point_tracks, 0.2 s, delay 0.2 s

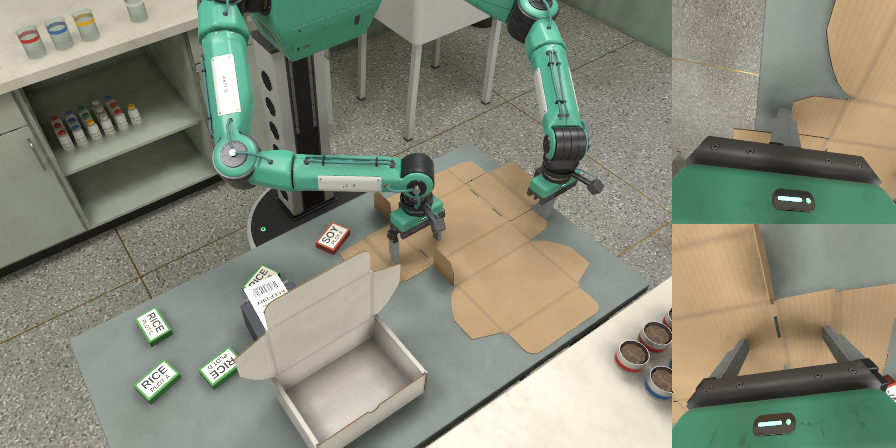R 184 51 1338, 9 72 69, -84 43 -34, 110. L 495 -28 1395, 4 68 73, -84 43 -34, 0. Base. Camera 1048, -5 -67 -74
0: (415.7, 206.3, 1.255)
1: (437.7, 232.9, 1.360)
2: (392.7, 258.1, 1.316)
10: (555.1, 173.8, 1.306)
11: (540.3, 212.9, 1.391)
12: (546.4, 209.4, 1.398)
base: (0.000, 0.000, 0.000)

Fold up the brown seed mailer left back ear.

0: (414.8, 211.8, 1.268)
1: (437.2, 237.2, 1.373)
2: (392.7, 262.8, 1.330)
10: (555.4, 168.4, 1.288)
11: (540.3, 208.3, 1.372)
12: (546.5, 204.8, 1.379)
